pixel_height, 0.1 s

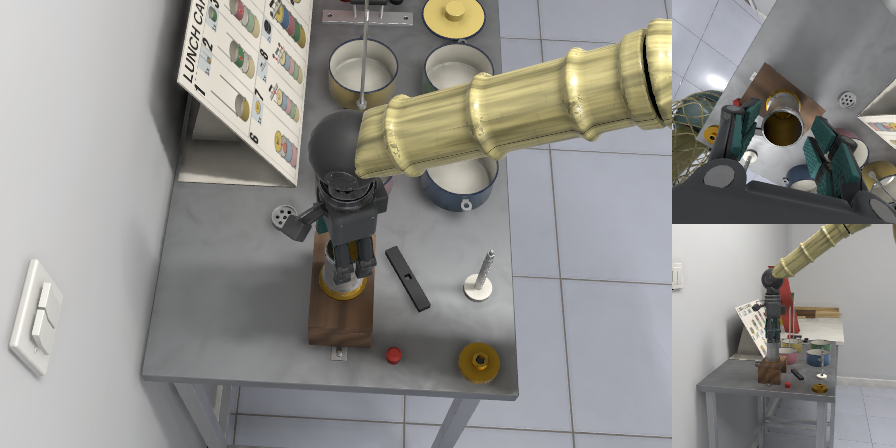R 19 981 490, 0 100 0, -30 0 95, 66. Base. Camera 1157, 1 88 47, 100 -1 0

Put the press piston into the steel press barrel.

R347237200500486500474 B500500500
